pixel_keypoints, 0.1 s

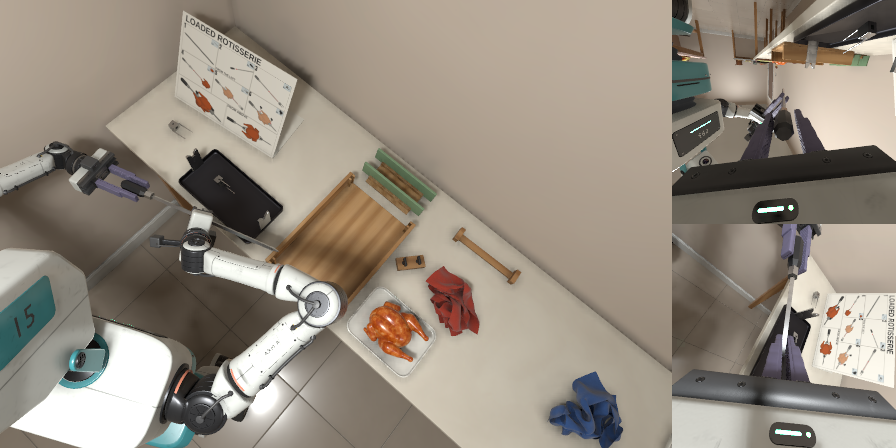R -380 -23 1123, -30 -36 88, 36 -90 -25, 7. L -543 -93 1142, 92 38 -9, 37 -77 52, 39. Base. Camera 1286, 9 -32 -94

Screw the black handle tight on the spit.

R360511499358491498361481500 L266424500311442508296454491 B500500500
